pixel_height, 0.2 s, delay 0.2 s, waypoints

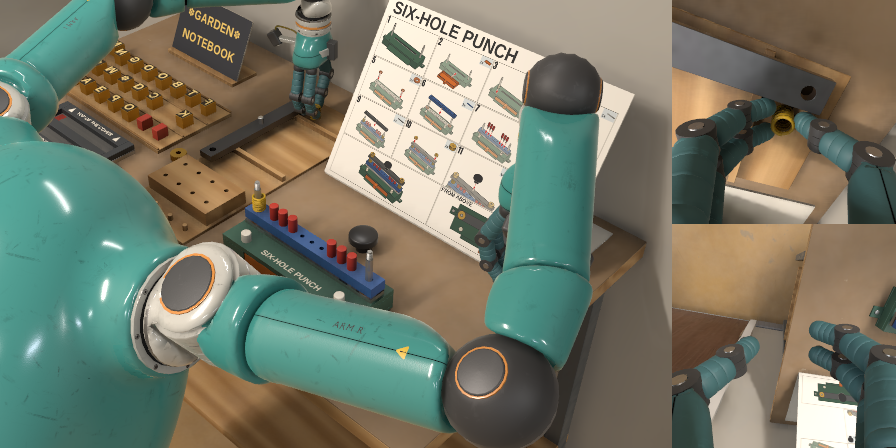R 215 696 759, 0 100 0, -86 0 50, 40, tips 0 -29 146, 12 28 146, -12 28 146. L -33 877 1392, 0 100 1, 45 0 89, 14, tips 0 17 145, 12 -14 146, -12 -15 147. Base. Camera 909, 0 64 77, 100 -1 0

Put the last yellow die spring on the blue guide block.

R527273214500501500501t500500500i500500500m500500500 L313104032500500500498t500501500i500506500m500500499 B499500500
